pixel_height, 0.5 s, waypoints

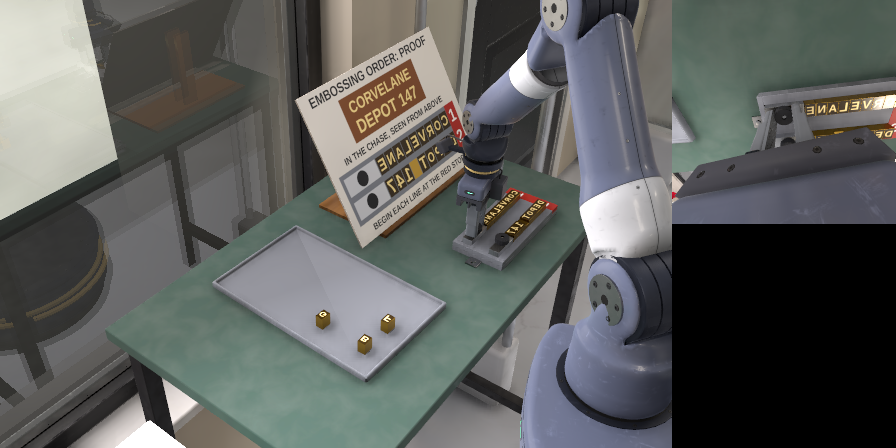R 246 828 1104, 0 100 0, 48 0 88, 25. Base. Camera 874, -1 60 80, 100 2 0

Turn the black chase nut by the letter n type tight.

R474224047500513500490 B500500500
